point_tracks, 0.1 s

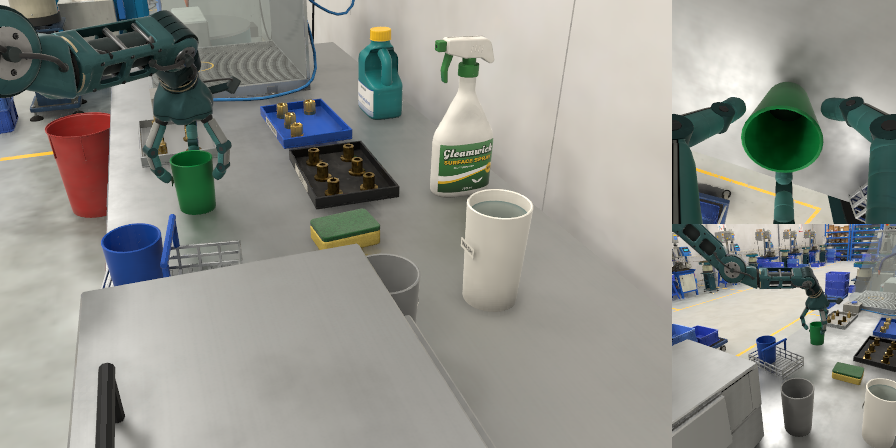R -239 -98 1059, 0 83 56, 13 55 -82, 79, tips 0 -48 152, 41 24 152, -41 24 152. Camera 510, -2 -87 -49
0: (181.6, 96.8, 0.992)
1: (193.1, 150.8, 1.100)
2: (189.9, 179.1, 1.019)
3: (0.000, -0.048, 0.152)
4: (0.041, 0.024, 0.152)
5: (-0.041, 0.024, 0.152)

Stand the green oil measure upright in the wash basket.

0: (181.7, 97.7, 0.993)
1: (193.2, 152.6, 1.097)
2: (190.3, 178.7, 1.023)
3: (0.000, -0.043, 0.152)
4: (0.037, 0.022, 0.152)
5: (-0.037, 0.022, 0.152)
